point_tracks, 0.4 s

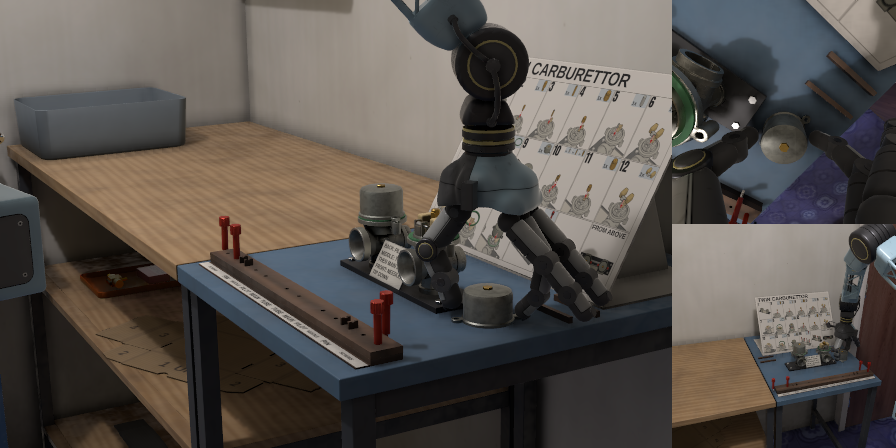R 178 88 1313, 3 97 24, 87 9 -48, 67, tips 0 -46 172, 30 125 157, 0 44 174, -30 124 157. Base. Camera 1232, -3 -97 -24
0: (487.4, 198.0, 1.284)
1: (452.9, 293.3, 1.334)
2: (522.1, 302.6, 1.292)
3: (0.000, -0.046, 0.172)
4: (0.030, 0.125, 0.157)
5: (0.000, 0.044, 0.174)
6: (-0.030, 0.124, 0.157)
base: (0.000, 0.000, 0.000)

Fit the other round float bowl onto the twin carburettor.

0: (487.4, 197.9, 1.284)
1: (457.3, 293.7, 1.331)
2: (517.4, 301.8, 1.295)
3: (0.000, -0.041, 0.164)
4: (0.030, 0.125, 0.156)
5: (0.000, 0.037, 0.164)
